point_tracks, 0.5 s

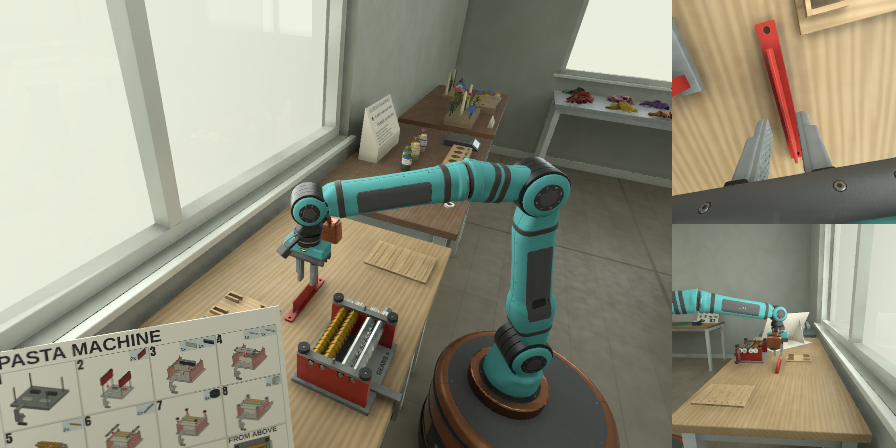R -77 143 1021, -6 85 53, -90 -27 34, 26. Base. Camera 740, 6 -85 -53
0: (306.9, 239.8, 0.958)
1: (313.4, 280.0, 1.014)
2: (298.3, 274.5, 1.029)
base: (0.000, 0.000, 0.000)

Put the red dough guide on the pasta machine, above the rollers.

0: (305.9, 252.2, 0.978)
1: (310.8, 290.4, 1.035)
2: (299.1, 286.0, 1.047)
